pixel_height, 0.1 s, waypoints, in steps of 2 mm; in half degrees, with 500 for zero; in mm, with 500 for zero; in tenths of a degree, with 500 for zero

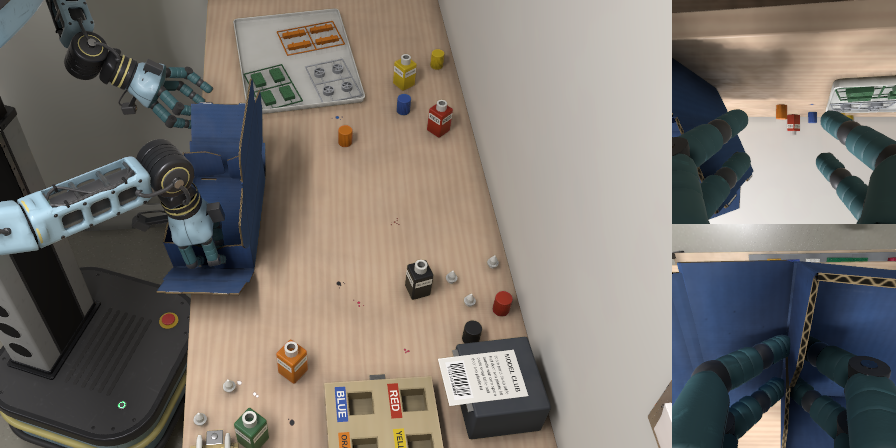R -210 1045 807, 18 98 2, -7 0 100, 0, tips 19 -1 128, 19 12 132, -19 9 130, -19 -5 130. L -260 1000 1136, 86 51 -3, 4 0 100, 51, tips 18 34 131, 19 -34 131, -19 -34 131, -19 34 131. Base. Camera 1903, 0 77 64, 100 0 0

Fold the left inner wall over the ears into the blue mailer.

R209257427500500501501t500516489i500482492m500490496r500512494 L197109461483501506501t500500500i500499500m500500500 B500500500
